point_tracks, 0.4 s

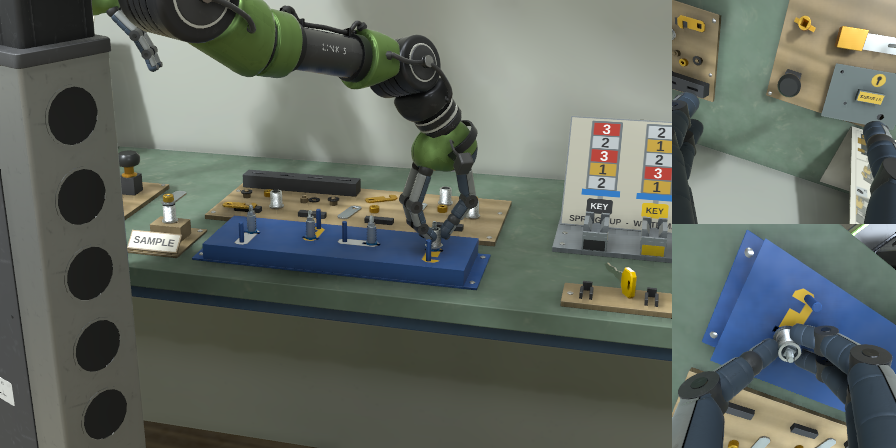R 139 6 1394, -6 94 33, -95 6 -32, 9, tips 0 -12 145, 12 13 146, -12 15 147. L -363 -252 1630, 16 93 33, -98 11 15, 126, tips 0 75 145, 12 -74 147, -12 -74 147. Base. Camera 552, -1 -94 -35
0: (444.3, 142.6, 1.354)
1: (445.8, 226.6, 1.398)
2: (426.6, 227.8, 1.389)
3: (0.000, -0.012, 0.145)
4: (0.012, 0.013, 0.146)
5: (-0.012, 0.015, 0.147)
10: (90.8, -9.0, 1.589)
11: (65.9, 72.4, 1.641)
12: (152.2, 59.9, 1.619)
13: (0.000, 0.075, 0.145)
14: (0.012, -0.074, 0.147)
15: (-0.012, -0.074, 0.147)
base: (0.000, 0.000, 0.000)

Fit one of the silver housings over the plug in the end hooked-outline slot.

0: (444.4, 145.7, 1.356)
1: (443.1, 229.6, 1.399)
2: (429.8, 230.5, 1.392)
3: (0.000, -0.003, 0.142)
4: (0.012, 0.007, 0.144)
5: (-0.012, 0.007, 0.145)
10: (90.7, -9.0, 1.589)
11: (65.8, 72.3, 1.641)
12: (152.0, 59.9, 1.618)
